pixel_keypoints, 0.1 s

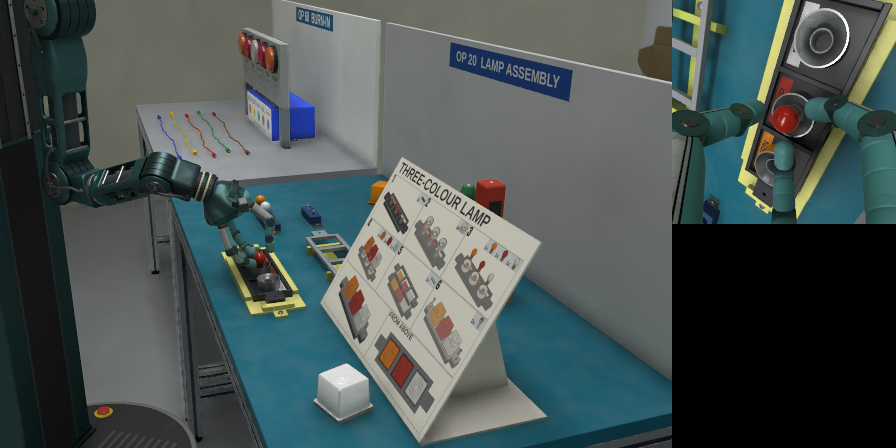R -157 57 1424, 48 81 34, -87 48 9, 39, tips 0 -26 152, 25 14 153, -24 14 152. Base. Camera 608, 1 -94 -35

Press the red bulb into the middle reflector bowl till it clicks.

R384455495429518495402542495t500500500i499500500m500499500 B500500500
